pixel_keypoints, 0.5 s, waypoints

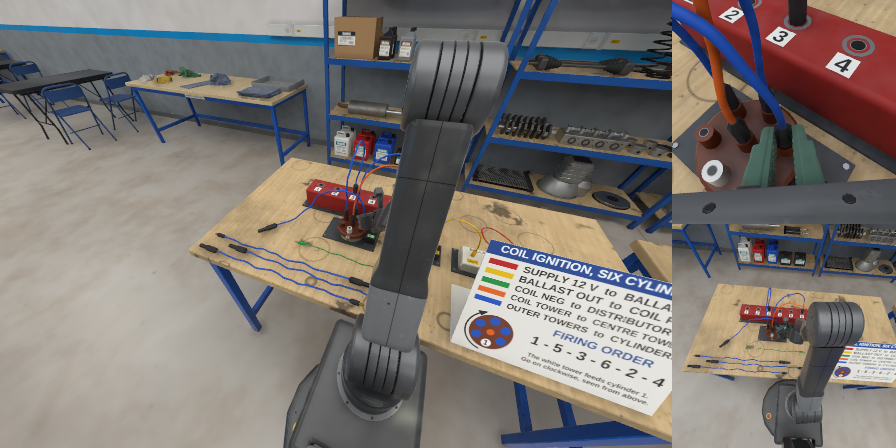R 108 -22 840, -24 -6 97, 95 -23 22, 13. Base. Head 22 44. Camera 658, 0 -72 -70

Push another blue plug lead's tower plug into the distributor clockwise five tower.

R541492500521492498534488502 B500500500
